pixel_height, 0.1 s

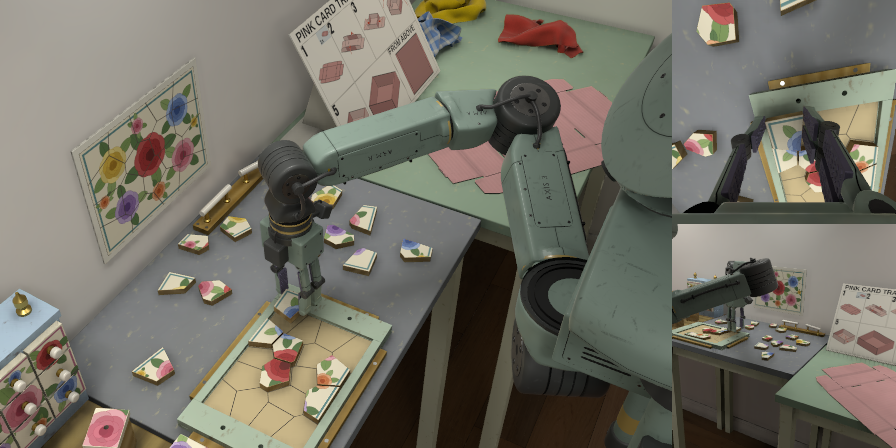R -71 919 848, 1 100 0, 78 0 -63, 47. Base. Camera 976, 0 67 74, 100 1 0

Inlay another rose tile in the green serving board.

R290294056500505501494 B500500500
